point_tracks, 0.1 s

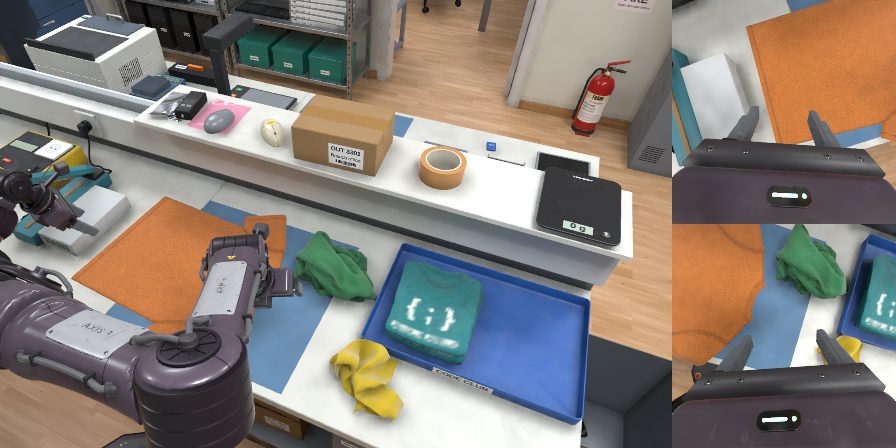R -126 138 943, 11 30 95, 99 -4 -10, 92. L -621 -6 1143, 28 35 89, 68 59 -44, 70. Base. Camera 975, -1 -70 -72
0: (257.5, 279.8, 0.829)
1: (246.7, 291.1, 0.949)
2: (300.5, 289.7, 0.937)
10: (43.1, 201.6, 1.036)
11: (92.3, 231.3, 1.123)
12: (76.3, 210.0, 1.163)
base: (0.000, 0.000, 0.000)

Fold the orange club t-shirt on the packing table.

0: (254.4, 281.0, 0.833)
1: (244.1, 293.6, 0.951)
2: (295.6, 290.5, 0.943)
10: (42.8, 202.6, 1.038)
11: (90.7, 233.0, 1.125)
12: (76.6, 211.5, 1.164)
